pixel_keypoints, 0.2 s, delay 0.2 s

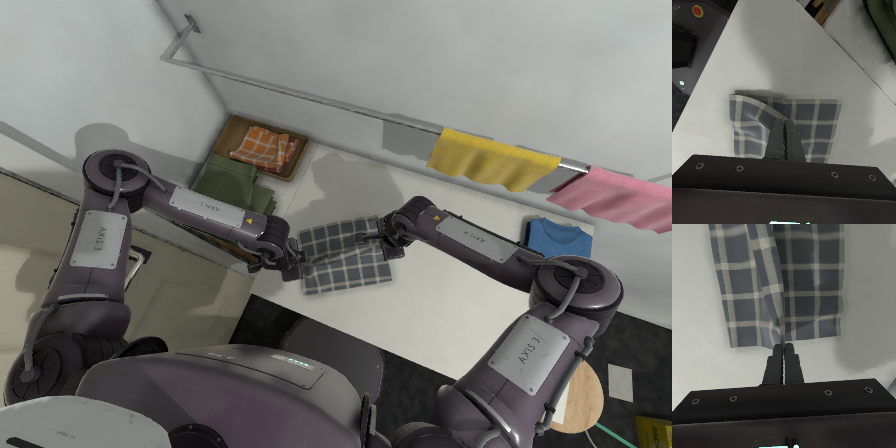R 140 61 896, -5 23 97, -18 -96 22, 3. L -113 116 905, 10 20 97, -18 -96 22, 2. Base. Camera 988, -9 -32 -94

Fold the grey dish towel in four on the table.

R551506546543519542542513540 L452539544462541538462547541 B500500500
